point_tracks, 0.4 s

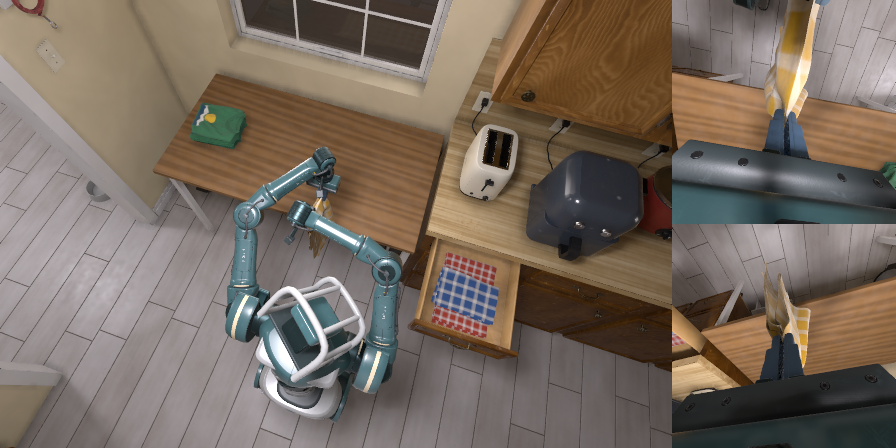R -89 -2 1263, 8 14 99, -94 -33 12, 3. L -48 -101 1329, -5 51 86, -94 -33 14, 4. Base. Camera 2278, 2 -42 -91
0: (303.8, 217.0, 1.144)
1: (312.6, 223.6, 1.261)
2: (306.4, 221.4, 1.264)
10: (322.7, 175.3, 1.226)
11: (318.9, 194.6, 1.331)
12: (324.9, 196.6, 1.328)
base: (0.000, 0.000, 0.000)

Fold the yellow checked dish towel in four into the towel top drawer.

0: (303.9, 216.5, 1.146)
1: (313.0, 223.4, 1.263)
2: (306.2, 220.9, 1.266)
10: (322.7, 175.0, 1.228)
11: (318.6, 194.2, 1.333)
12: (325.2, 196.4, 1.329)
base: (-0.012, -0.004, 0.000)
